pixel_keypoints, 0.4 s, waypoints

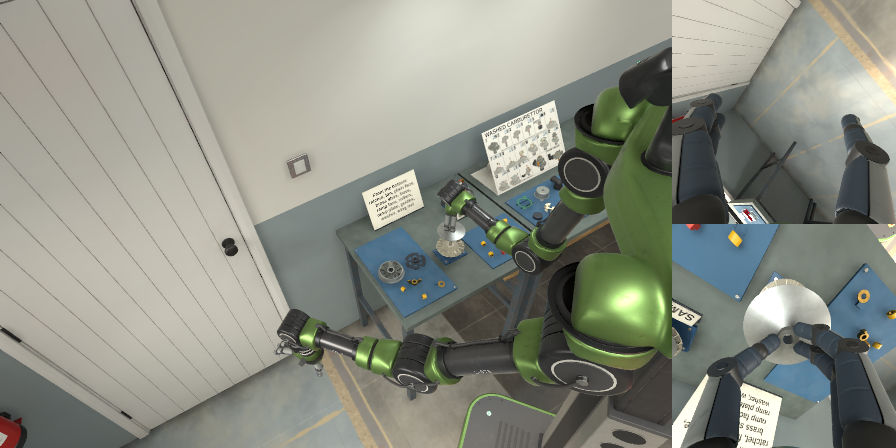R 453 5 1595, 13 71 69, -39 68 -62, 14, tips 0 -13 145, 12 19 146, -12 17 147. L -114 424 1260, -29 51 81, 86 52 -1, 126, tips 0 75 145, 12 -74 147, -12 -74 147. Base. Camera 2184, -15 -69 -71

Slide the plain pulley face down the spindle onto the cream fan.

R616468502615499499613505505t500515493i500488496m500488496 L472688500483721500443684500 B500500500
